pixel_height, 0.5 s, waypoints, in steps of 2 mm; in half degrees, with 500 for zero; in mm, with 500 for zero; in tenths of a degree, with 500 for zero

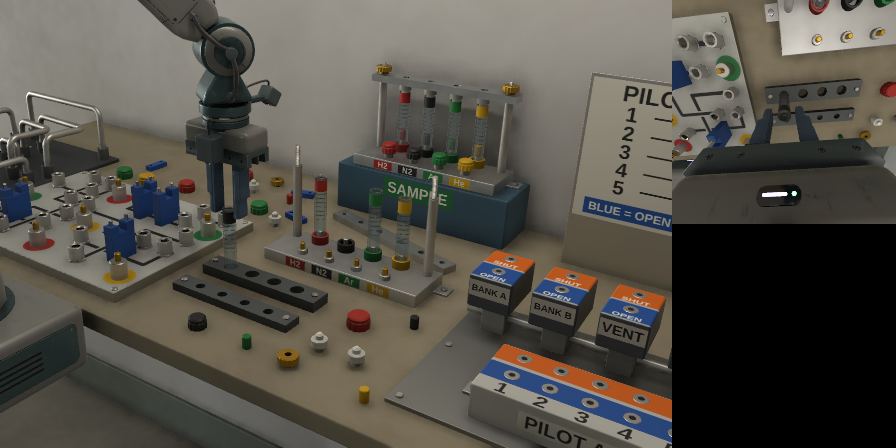R -142 407 980, 0 100 0, 83 0 -55, 32. Base. Camera 1369, 1 40 92, 100 -3 0

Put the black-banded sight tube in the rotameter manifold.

R228209478500499500481 B500500500
